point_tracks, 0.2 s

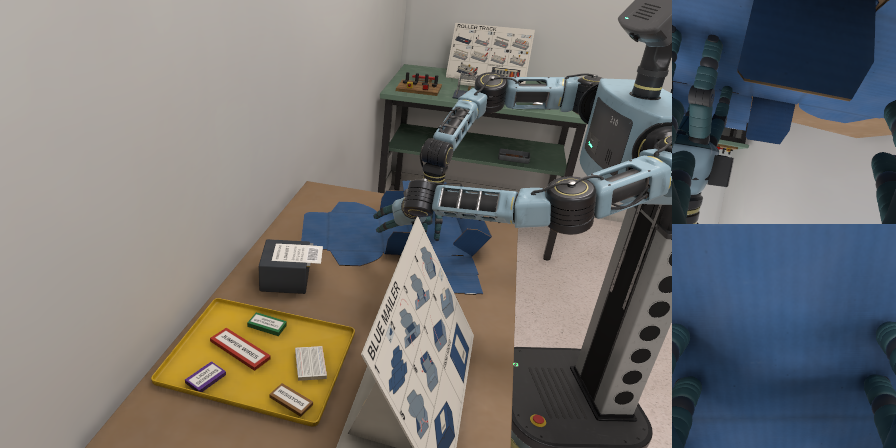R 260 3 1608, -4 87 49, 0 49 -87, 108, tips 19 -62 130, 19 61 131, -19 60 131, -19 -62 131. L 174 -14 1463, -6 19 98, -98 16 -9, 112, tips 18 66 131, 19 -66 131, -19 -66 131, -19 66 131. Base. Camera 795, 4 -87 -49
0: (431.6, 185.9, 1.550)
1: (423.2, 213.4, 1.664)
2: (429.4, 235.3, 1.553)
3: (0.019, -0.062, 0.130)
4: (0.019, 0.061, 0.131)
5: (-0.019, 0.060, 0.131)
6: (-0.019, -0.062, 0.131)
10: (411.2, 207.5, 1.345)
11: (377.5, 221.6, 1.457)
12: (426.9, 213.7, 1.469)
13: (0.018, 0.066, 0.131)
14: (0.019, -0.066, 0.131)
15: (-0.019, -0.066, 0.131)
16: (-0.019, 0.066, 0.131)
base: (0.000, 0.000, 0.000)

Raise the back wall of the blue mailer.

0: (431.5, 189.7, 1.555)
1: (423.4, 217.0, 1.668)
2: (429.7, 238.7, 1.559)
3: (0.019, -0.058, 0.132)
4: (0.019, 0.062, 0.131)
5: (-0.019, 0.063, 0.131)
6: (-0.019, -0.059, 0.132)
10: (409.1, 220.7, 1.367)
11: (375.6, 233.2, 1.478)
12: (424.1, 224.9, 1.491)
13: (0.018, 0.065, 0.131)
